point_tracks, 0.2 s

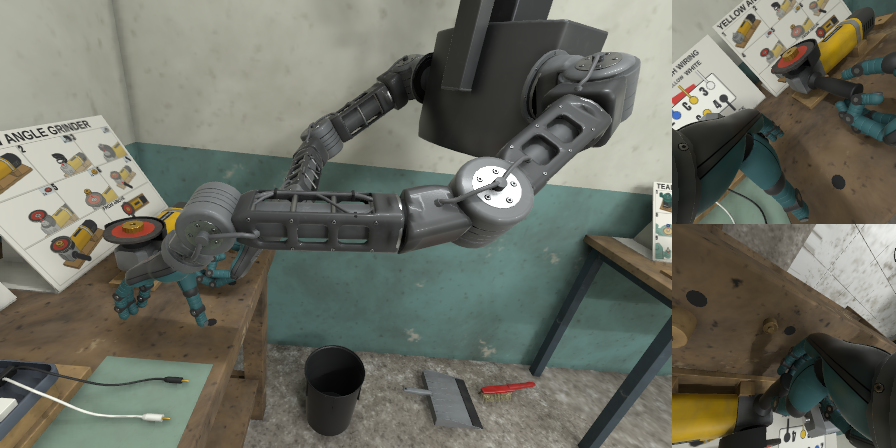R -277 73 642, -100 0 1, 0 100 -4, 33, tips 15 23 124, 24 71 125, 6 71 125, -10 40 66. L -273 143 510, -10 90 42, 97 18 -17, 96, tips 15 12 123, 21 -106 124, 4 -106 125, -13 -107 122. Base. Camera 427, 10 -90 -43
0: (258.5, 258.5, 0.640)
1: (200.5, 245.6, 0.643)
2: (200.1, 271.5, 0.641)
3: (0.015, 0.023, 0.124)
4: (0.024, 0.071, 0.125)
5: (0.006, 0.071, 0.125)
6: (-0.010, 0.040, 0.066)
10: (157.8, 246.6, 0.460)
11: (200.2, 318.5, 0.501)
12: (137.8, 302.4, 0.520)
13: (0.015, 0.012, 0.123)
14: (0.021, -0.106, 0.124)
15: (0.004, -0.106, 0.125)
16: (-0.013, -0.107, 0.122)
base: (0.000, 0.000, 0.000)

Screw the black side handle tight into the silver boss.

0: (258.8, 258.0, 0.640)
1: (198.0, 247.3, 0.630)
2: (203.5, 269.2, 0.654)
10: (158.0, 246.7, 0.460)
11: (200.5, 318.5, 0.501)
12: (138.1, 302.4, 0.520)
